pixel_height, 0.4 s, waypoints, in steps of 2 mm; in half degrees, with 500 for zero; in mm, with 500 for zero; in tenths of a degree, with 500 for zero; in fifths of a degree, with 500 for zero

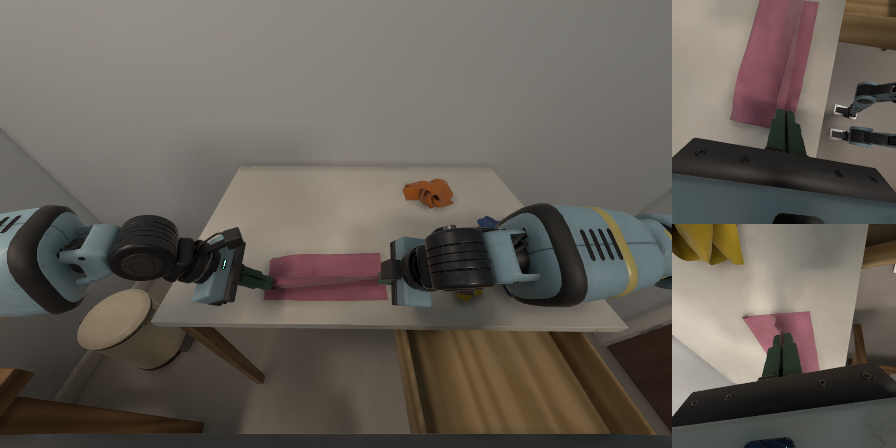R 102 420 249, -25 88 40, -6 40 -91, 2. L -147 416 235, 57 80 19, 4 20 -98, 2. Base. Head 0 46. Camera 1293, 0 72 70, 100 0 0

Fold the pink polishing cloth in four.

R384251460484498500498 L262253464492503500498 B500500500 E500500
